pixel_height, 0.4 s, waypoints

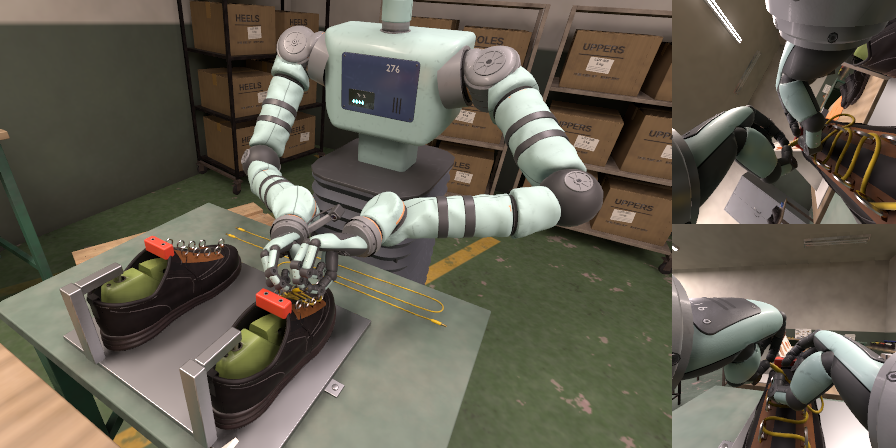R -37 358 412, 36 49 -79, -60 -53 -61, 6, tips 15 26 90, 15 53 92, 6 36 62. L -23 346 401, -35 61 -71, 60 73 34, 0, tips 15 -32 90, 16 -44 91, 6 -37 55. Base. Camera 491, 3 50 86, 100 -6 0

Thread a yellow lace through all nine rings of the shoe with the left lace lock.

R295295132501499500494t500504500i500495500m500500500 L302292145t501497498i500504498m500500501 B500500500
